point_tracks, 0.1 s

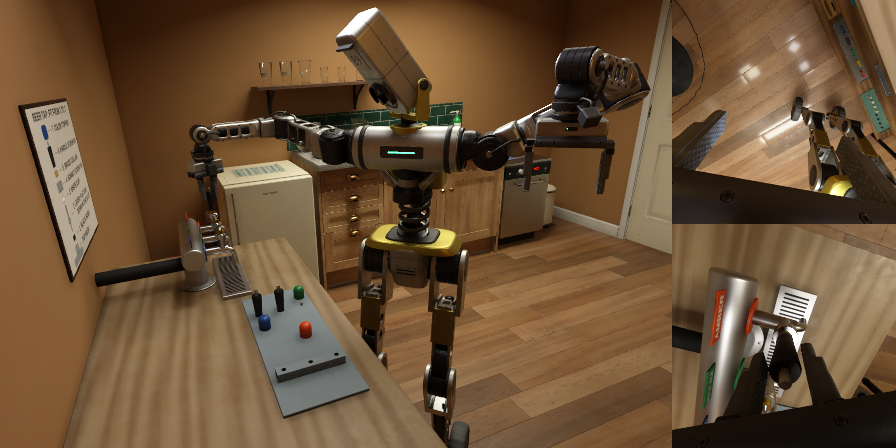R -435 -98 1440, 4 94 34, 64 -29 72, 34. L 426 -74 786, 5 94 34, -91 -10 40, 110. Base. Camera 641, -5 -94 -34
0: (203.3, 160.1, 1.399)
1: (201.7, 196.5, 1.420)
2: (215.2, 192.7, 1.459)
10: (570.7, 118.4, 0.746)
11: (523.8, 181.8, 0.812)
12: (601.9, 185.9, 0.760)
base: (0.000, 0.000, 0.000)

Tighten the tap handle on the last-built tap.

0: (203.3, 160.1, 1.399)
1: (201.8, 196.5, 1.420)
2: (215.3, 192.7, 1.459)
10: (570.7, 118.5, 0.746)
11: (523.8, 181.8, 0.812)
12: (601.9, 186.0, 0.760)
